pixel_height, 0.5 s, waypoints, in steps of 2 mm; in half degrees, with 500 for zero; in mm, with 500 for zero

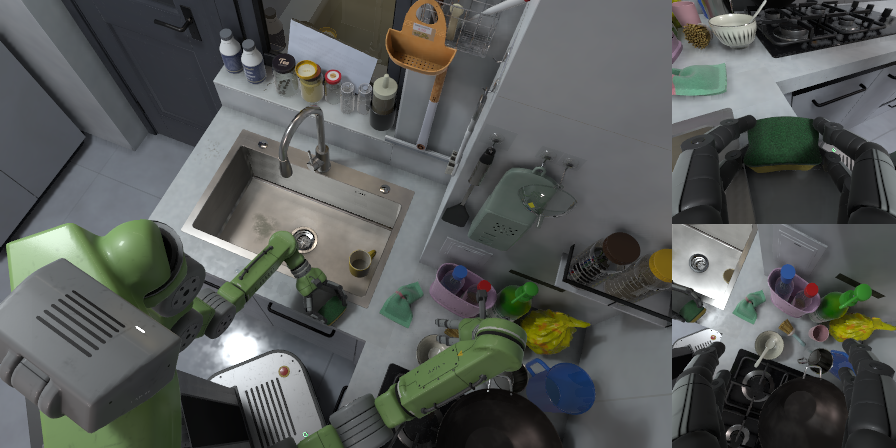R 293 1044 200, 10 95 29, 99 -11 1, 126, tips 18 -74 147, 18 74 147, -18 74 147, -18 -74 147. L -33 1390 327, 55 57 -62, -75 0 -66, 63, tips 19 40 147, 18 -39 147, -18 -40 147, -18 39 147. Camera 2217, -1 91 40, 100 1 0

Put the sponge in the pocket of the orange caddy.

R472328587500500500500 L345307441499502499499t500500501i500500500m500503500r500495500
